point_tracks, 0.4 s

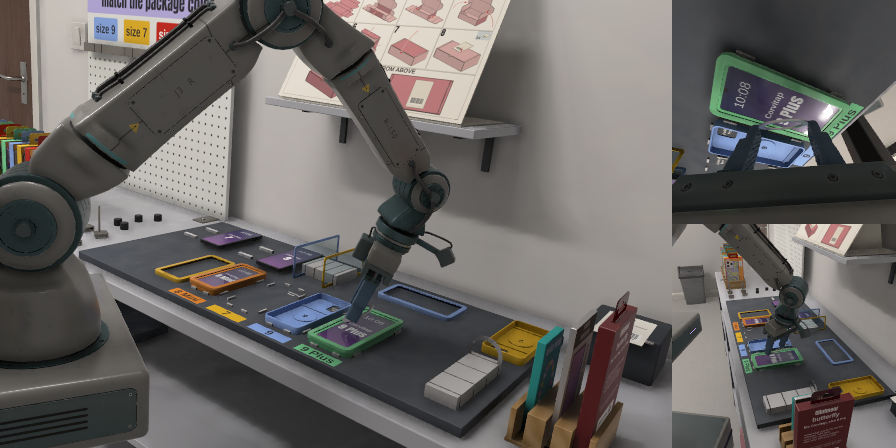R 33 133 1022, -43 86 29, -14 25 -96, 54. Base. Camera 1223, 9 -96 -26
0: (389.1, 242.4, 0.987)
1: (357.9, 296.8, 1.057)
2: (352.8, 314.0, 0.986)
base: (0.000, 0.000, 0.000)

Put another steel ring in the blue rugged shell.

0: (365.5, 259.5, 0.999)
1: (328.6, 290.6, 1.092)
2: (305.5, 302.6, 1.032)
